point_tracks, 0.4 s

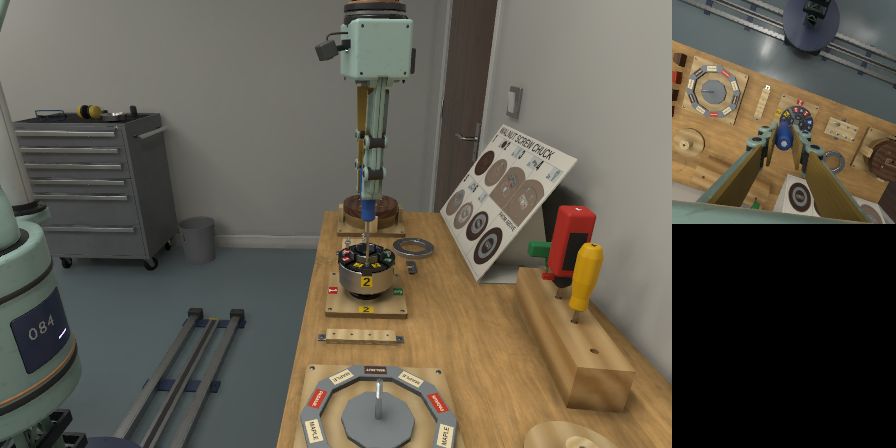R 56 -70 694, 0 93 38, -16 -37 91, 25. Camera 432, 0 -93 -38
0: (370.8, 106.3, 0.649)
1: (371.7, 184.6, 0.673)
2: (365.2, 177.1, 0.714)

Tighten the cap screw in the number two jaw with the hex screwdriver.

0: (370.8, 104.3, 0.648)
1: (370.7, 180.6, 0.683)
2: (366.2, 177.5, 0.701)
